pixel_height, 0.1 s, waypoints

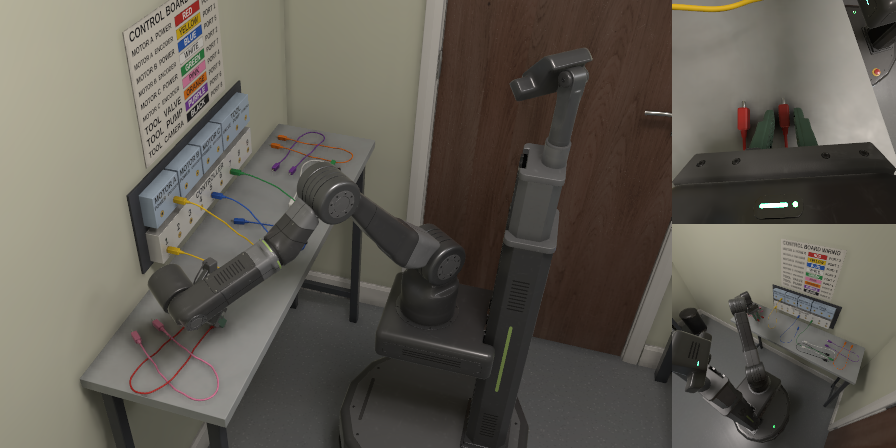R -259 1159 1165, 25 85 46, 88 -1 -47, 25. Base. Camera 1177, 1 60 80, 100 -1 0

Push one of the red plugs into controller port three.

R214319019500500500475 B500500500
